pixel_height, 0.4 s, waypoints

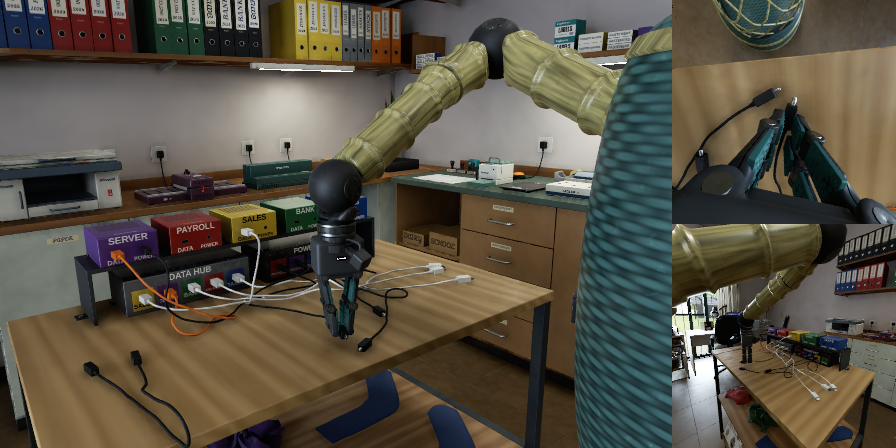R -2 356 810, 1 100 -2, -97 0 -25, 12. Base. Camera 398, -1 23 97, 100 2 0

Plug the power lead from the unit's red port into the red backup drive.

R317292082501560500488 B500500500
